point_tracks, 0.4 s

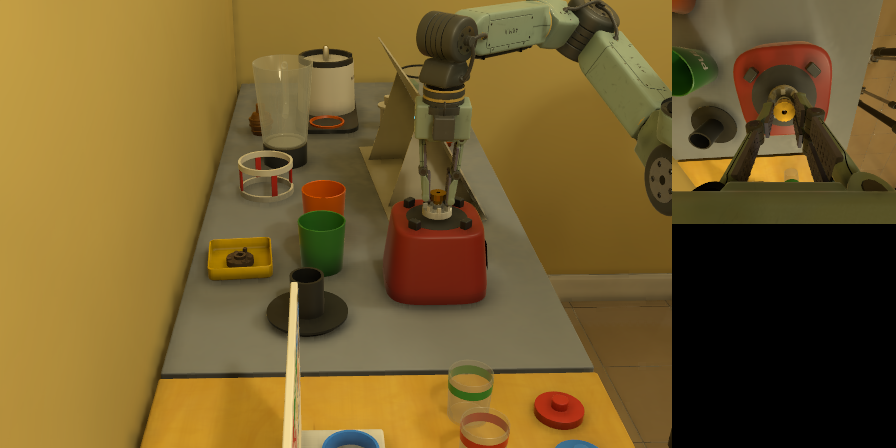R 164 -56 1303, 0 90 44, 100 2 -5, 25. Base. Camera 700, 0 -90 -45
0: (441.3, 117.0, 1.250)
1: (423.2, 188.0, 1.304)
2: (451.2, 188.6, 1.302)
base: (0.000, 0.000, 0.000)

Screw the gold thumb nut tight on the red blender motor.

0: (441.3, 116.3, 1.250)
1: (419.4, 185.6, 1.310)
2: (454.7, 189.3, 1.297)
